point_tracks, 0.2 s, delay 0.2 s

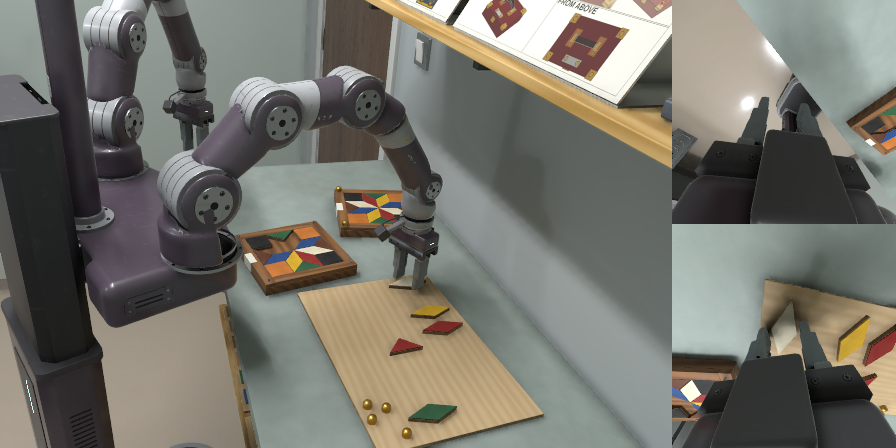R 157 115 1327, -6 88 48, 67 39 -63, 43. L -355 -192 1550, -5 87 49, 82 31 -48, 42. Base. Camera 756, 6 -88 -48
0: (414.4, 227.8, 1.270)
1: (396.8, 269.8, 1.347)
2: (418.5, 282.8, 1.307)
10: (191.6, 100.7, 1.492)
11: (203.3, 150.0, 1.535)
12: (185.9, 143.7, 1.565)
base: (0.000, 0.000, 0.000)

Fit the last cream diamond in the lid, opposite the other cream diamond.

0: (414.2, 230.5, 1.272)
1: (396.6, 272.2, 1.350)
2: (418.2, 285.3, 1.310)
10: (191.6, 100.8, 1.492)
11: (203.3, 150.0, 1.536)
12: (185.9, 143.7, 1.565)
